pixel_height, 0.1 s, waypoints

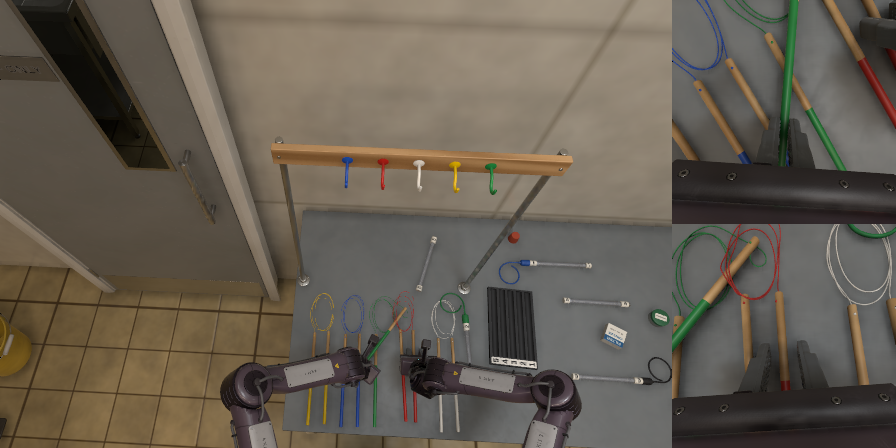R 251 1517 312, 2 82 57, 100 0 -5, 28. L 90 1494 274, 19 95 24, 79 0 -61, 9. Base. Camera 1533, 0 89 45, 100 0 0

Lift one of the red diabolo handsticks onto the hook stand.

R413351016500499500472 L364363037500499500491 B500500500
